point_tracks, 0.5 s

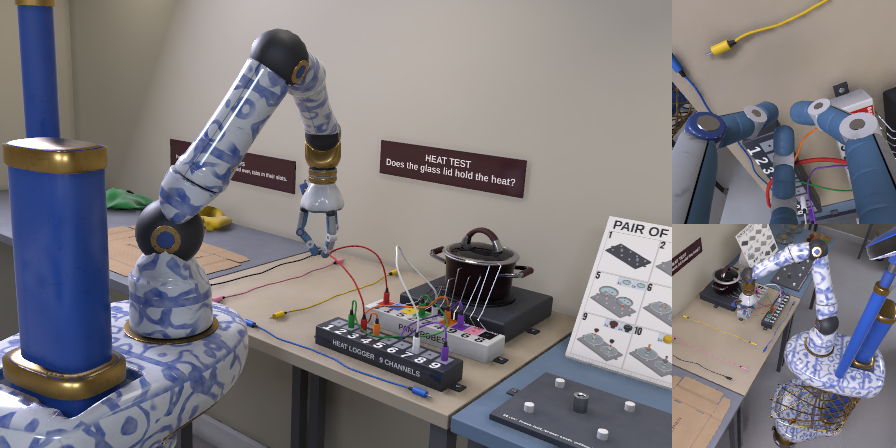R -30 55 1559, -1 97 26, 100 3 -4, 12, tips 0 -14 146, 13 7 147, -12 7 146. Base. Camera 590, 4 -97 -24
0: (321.6, 194.2, 1.528)
1: (313.6, 248.4, 1.560)
2: (328.5, 248.8, 1.559)
3: (0.000, -0.014, 0.146)
4: (0.013, 0.007, 0.147)
5: (-0.012, 0.007, 0.146)
base: (0.000, 0.000, 0.000)

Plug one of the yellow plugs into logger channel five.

0: (288.9, 230.3, 1.549)
1: (282.9, 284.7, 1.571)
2: (295.1, 281.7, 1.591)
3: (0.000, -0.015, 0.146)
4: (0.013, 0.007, 0.146)
5: (-0.013, 0.008, 0.146)
